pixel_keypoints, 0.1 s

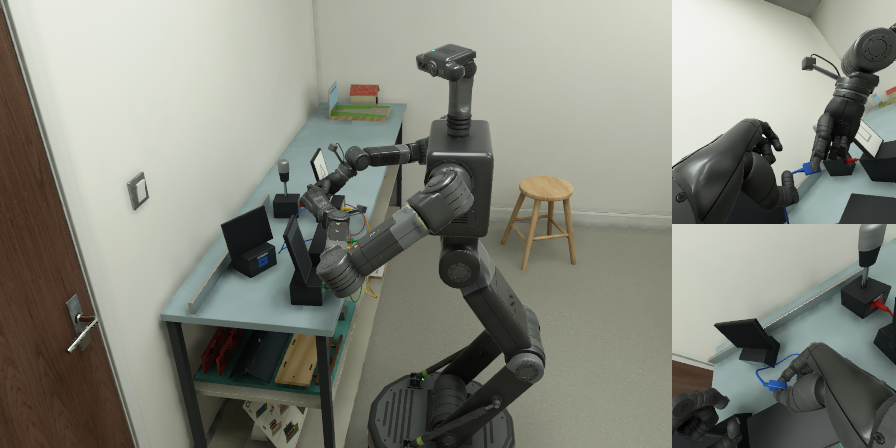R -72 -63 1992, -33 83 -44, -70 10 71, 0, tips 15 37 125, 16 57 126, 6 45 63, -10 43 56, -22 42 51. L -77 -66 1924, -28 17 94, 39 92 -5, 18, tips 17 -23 106, 17 -70 107, 6 -43 74, -10 -40 66, -21 -39 60. Base. Camera 1078, -5 -88 -47

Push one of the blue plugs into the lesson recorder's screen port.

R489431494482473491475474494t505534484i507466482m500500500r500500500l500500500 L488461503481483503477462504t500501500i499500500m500500500r500500500l500500500 B500500500
